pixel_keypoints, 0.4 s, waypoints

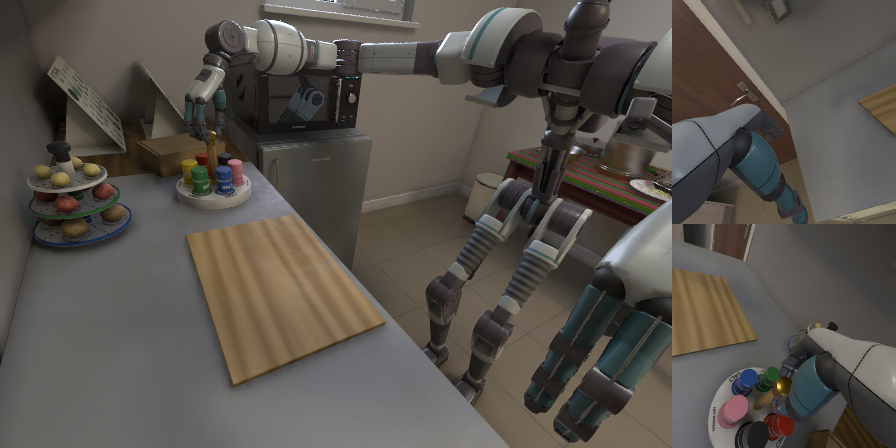R -348 -252 911, -9 84 54, -41 46 -78, 29, tips 22 32 153, 30 82 154, 6 81 154. L 223 118 292, -10 84 53, 78 -26 56, 119, tips 22 14 152, 30 -130 154, 6 -130 154. Base. Camera 1311, 10 -84 -53

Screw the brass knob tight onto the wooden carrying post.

R369295500380363486368364511t501513497i500491498m500494498 L834534501772645500716762501
